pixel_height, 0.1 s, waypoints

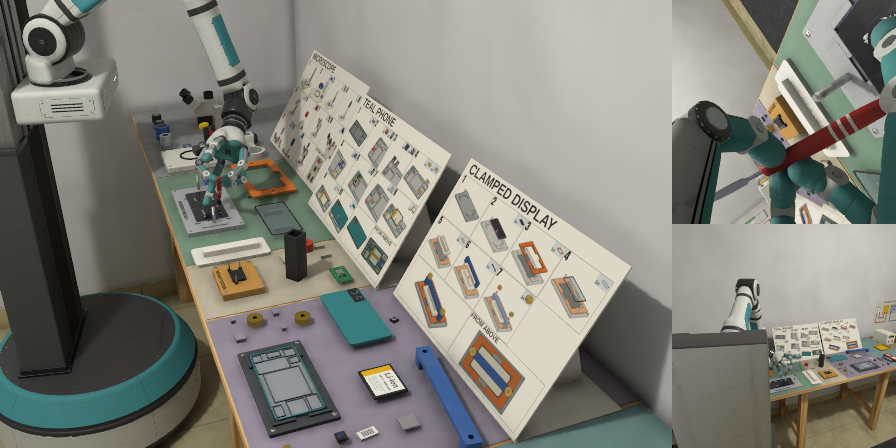R -270 641 1453, -13 52 -85, 98 21 -2, 7, tips 0 -12 131, 90 -29 145, 7 8 131, -7 8 131, -90 -29 145. Base. Camera 747, 0 46 89, 100 1 0

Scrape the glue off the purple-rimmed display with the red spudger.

R223192102500499500493t500513492i500500500m494484484r504485487l500500500 B500501500
